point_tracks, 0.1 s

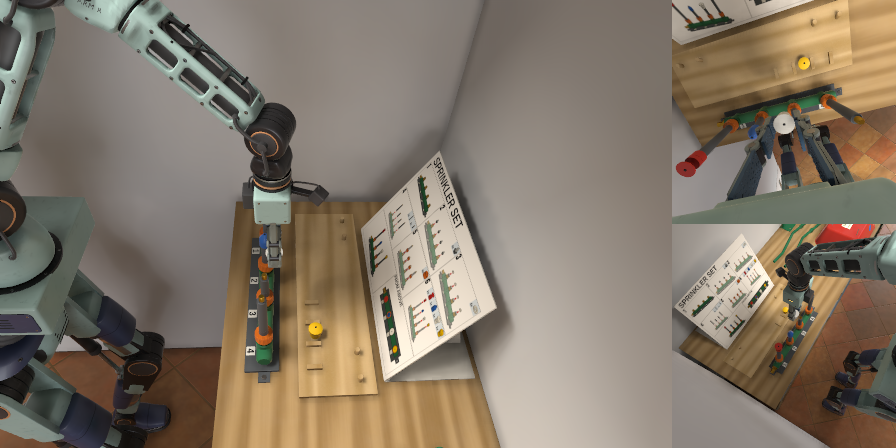R -119 51 927, -7 68 73, 8 73 -68, 32. Base. Camera 912, 8 -69 -72
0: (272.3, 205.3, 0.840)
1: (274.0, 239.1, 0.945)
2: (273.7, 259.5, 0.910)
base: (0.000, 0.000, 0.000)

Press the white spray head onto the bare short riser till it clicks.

0: (261.8, 213.4, 0.827)
1: (264.0, 253.2, 0.920)
2: (263.7, 261.3, 0.907)
